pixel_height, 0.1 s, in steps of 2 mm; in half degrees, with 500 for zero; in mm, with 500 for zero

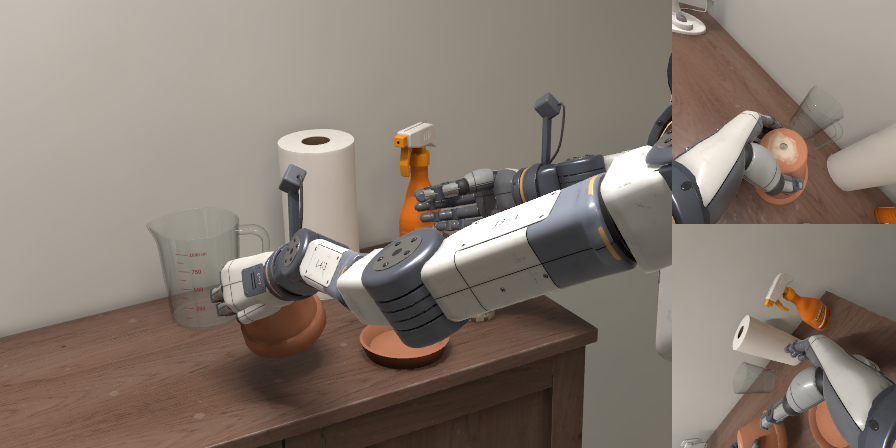R 90 542 1397, -99 12 -1, 4 38 92, 96, tips 15 -12 123, 21 106 124, 4 106 125, -13 107 122, -28 104 102. L -116 603 1287, 18 51 84, 98 -18 -10, 72, tips 15 -4 125, 21 -89 126, 4 -94 125, -13 -93 122, -27 -85 110. Camera 1534, -2 38 92, 100 5 0

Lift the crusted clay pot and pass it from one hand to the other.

R417196498495490505500 L268272472515499488485t501457492i499523498m501515499r501507500l500496499
